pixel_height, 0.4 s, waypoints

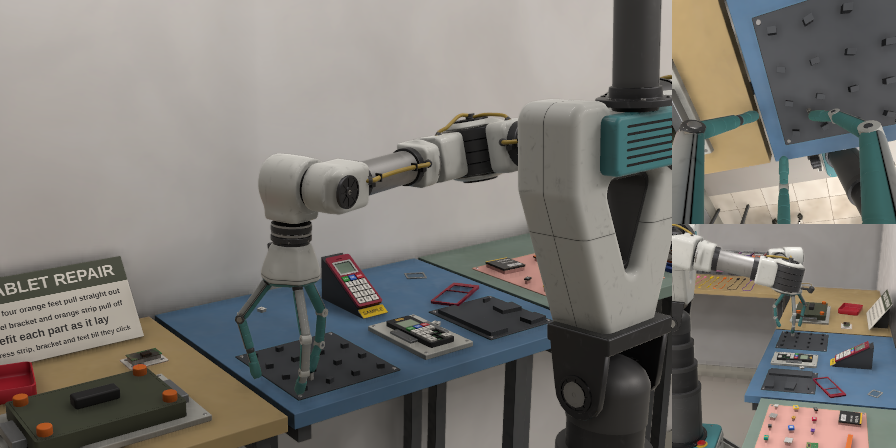R -74 582 1302, -3 100 -4, 99 3 -17, 84, tips 0 -49 199, 42 24 199, -42 24 199. Base. Camera 608, 0 26 97, 100 1 0

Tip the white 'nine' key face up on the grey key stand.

R289375024500500500501t500501500i500501501m500500500 B500500500
